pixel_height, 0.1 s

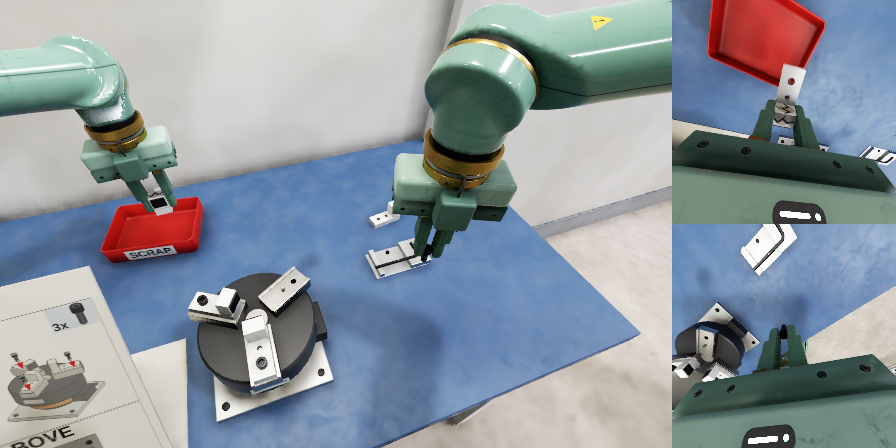R 117 307 247, 0 100 0, 99 0 -11, 11. L -303 366 391, 1 100 0, 93 -1 38, 25. Base. Camera 508, 0 74 68, 100 0 0

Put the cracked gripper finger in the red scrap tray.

R428244200500500500489 L153200119501484501475
